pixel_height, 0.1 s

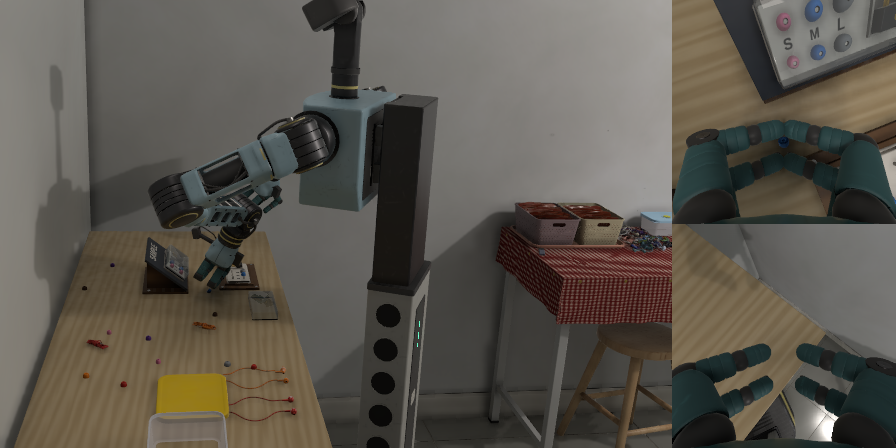R -200 682 2360, -32 91 28, 66 0 75, 21, tips 19 -19 109, 19 18 109, -19 18 109, -19 -18 109. L -278 749 1913, -41 91 9, 21 0 98, 0, tips 19 6 109, 19 -7 108, -19 -7 108, -19 7 108. Base. Camera 765, 2 29 96, 100 -6 0

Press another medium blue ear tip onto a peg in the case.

R254211083t500500500i500500500m500500500r500499500 L204287012500492501500t500500499i500501499m500501499r500499499 B500500500
